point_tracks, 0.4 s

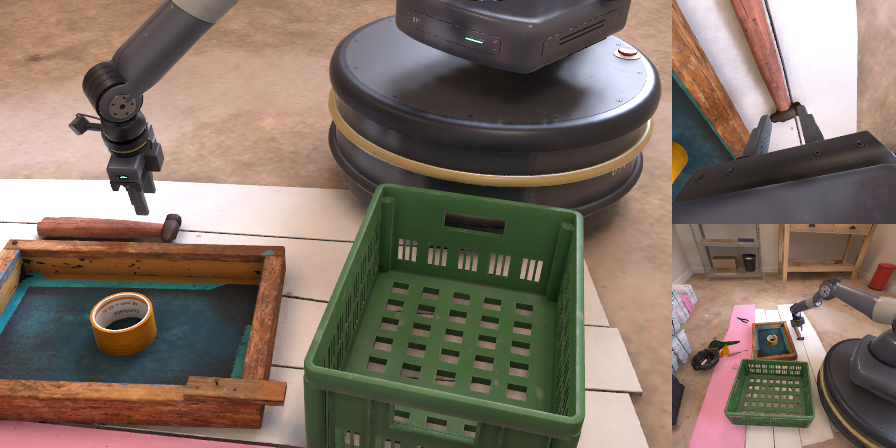R -320 -44 1224, 1 65 76, 5 -76 65, 40. Camera 769, 0 -82 -58
0: (128.0, 143.9, 1.133)
1: (140.0, 209.8, 1.204)
2: (148.0, 183.6, 1.243)

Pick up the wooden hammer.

0: (128.3, 144.7, 1.139)
1: (140.2, 209.0, 1.214)
2: (147.0, 182.3, 1.251)
